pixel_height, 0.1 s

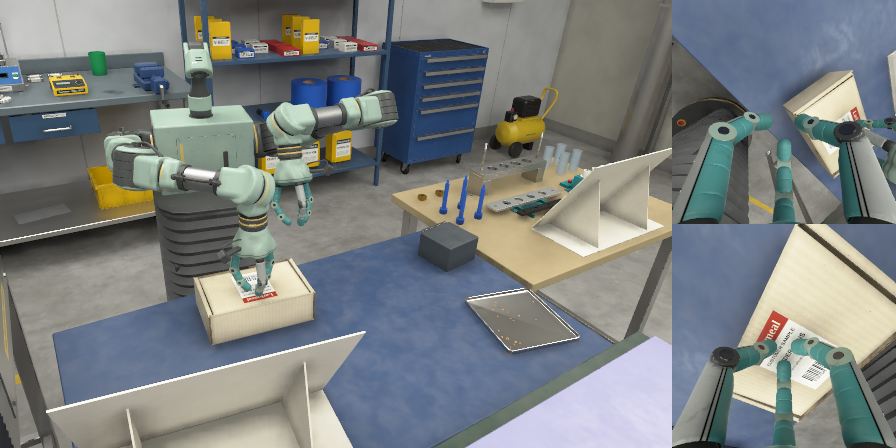R -149 672 950, 1 100 -3, -42 3 91, 20, tips 0 -18 147, 16 9 147, -16 9 147. L -70 600 1138, 14 94 -31, 39 -34 -86, 30, tips 0 23 146, 20 -12 147, -20 -11 146. Base. Camera 764, 2 47 88, 100 -4 0

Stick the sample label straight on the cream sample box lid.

R255287086500500500504t500500501i504501502m498501501 L297218163500500500501t500499500i500500500m499500500 B500500500
